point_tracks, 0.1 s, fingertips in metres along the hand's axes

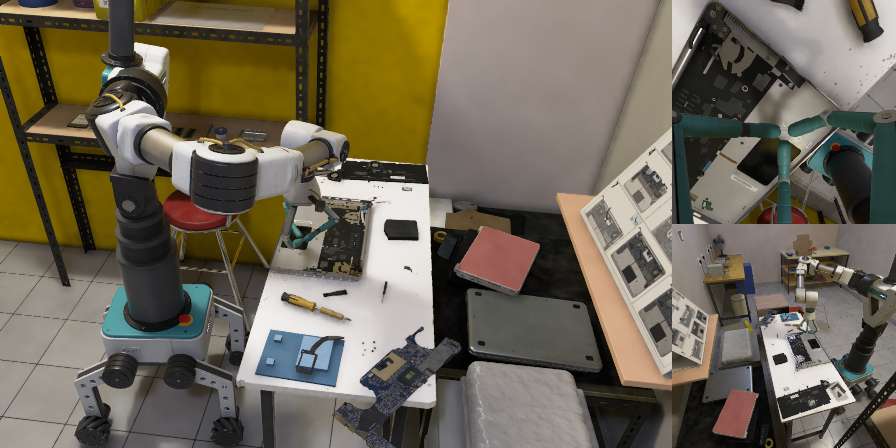R -82 58 1429, -3 81 59, -100 0 -5, 11, tips 0 -11 166, 10 6 167, -11 6 167. Camera 1668, 4 -81 -59
0: (301.0, 206.0, 1.358)
1: (307.6, 246.9, 1.429)
2: (294.9, 246.9, 1.428)
3 thumb: (0.000, -0.011, 0.166)
4 index: (0.010, 0.006, 0.167)
5 middle: (-0.011, 0.006, 0.167)

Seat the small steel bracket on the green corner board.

0: (304.6, 196.8, 1.390)
1: (310.2, 236.4, 1.464)
2: (299.1, 238.0, 1.457)
3 thumb: (0.000, -0.010, 0.166)
4 index: (0.009, 0.005, 0.166)
5 middle: (-0.009, 0.006, 0.166)
